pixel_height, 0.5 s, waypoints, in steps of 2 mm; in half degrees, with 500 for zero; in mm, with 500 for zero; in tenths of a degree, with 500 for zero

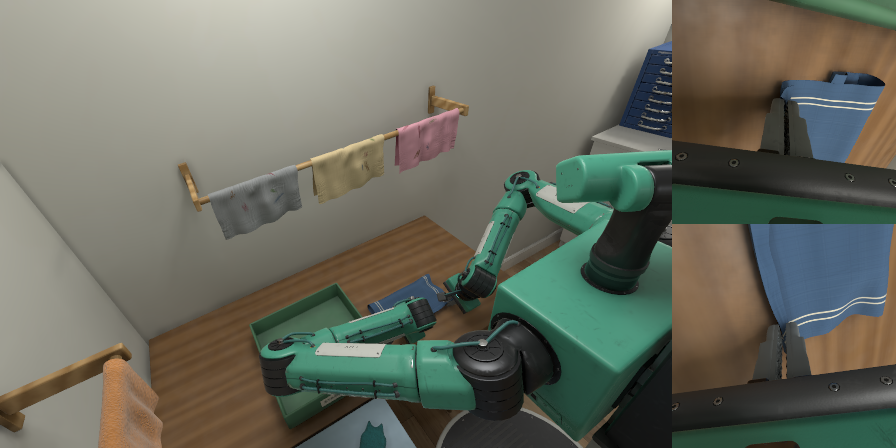R 263 926 742, -22 88 42, -41 -47 78, 6. L 79 926 649, -22 88 43, -41 -48 78, 2. Base. Camera 1730, -8 60 80, 99 13 0

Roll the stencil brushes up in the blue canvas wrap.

R449300405498500499511 L398328405499500500512 B500500500
